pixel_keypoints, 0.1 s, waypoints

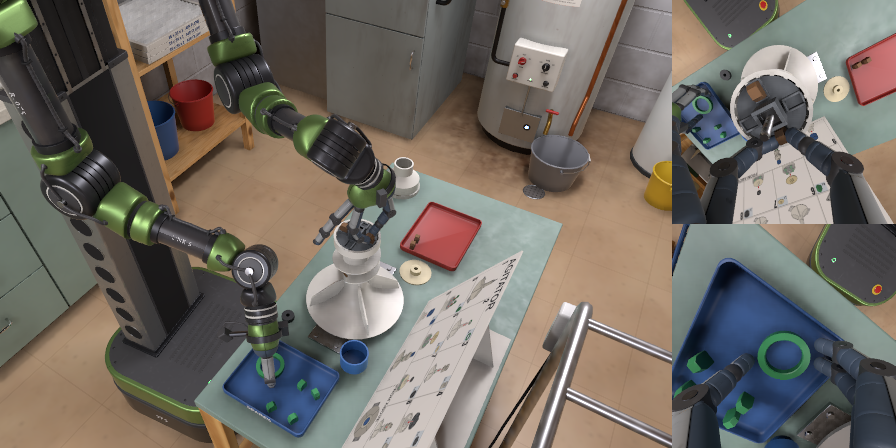R -135 282 1070, 0 69 72, -16 -71 68, 65, tips 0 -42 145, 12 41 147, -12 40 147. L 64 15 1022, 0 70 71, 90 -31 31, 50, tips 0 10 144, 12 -103 128, -12 -11 146. Base. Camera 1722, 0 -70 -71

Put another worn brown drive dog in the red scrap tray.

R427656501435734500432678500t500500500i500500501m500499500 L535439497544502495519515499t500495498i500501501m500508497 B500500500
